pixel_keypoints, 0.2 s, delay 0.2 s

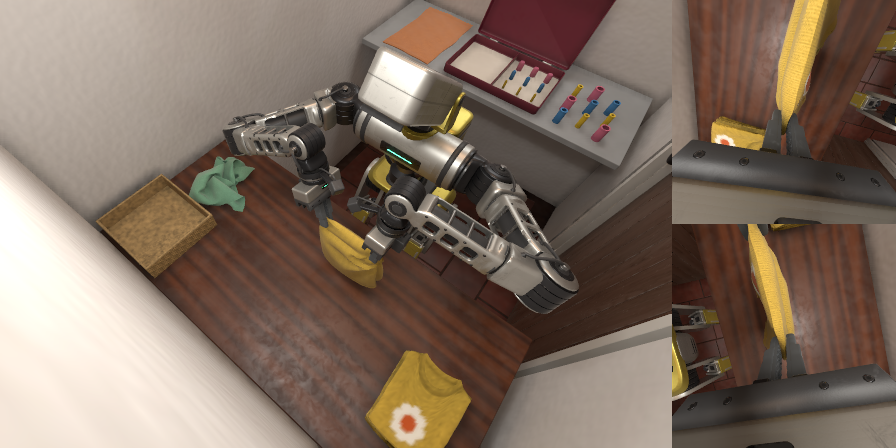R -24 -9 845, 18 76 62, -64 57 -51, 8. L 92 71 799, -15 57 81, 61 -58 53, 8. Base. Camera 1811, 3 -51 -86

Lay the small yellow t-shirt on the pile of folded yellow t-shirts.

R479430500492489498487497502 L554501500541540498537550502 B500500555
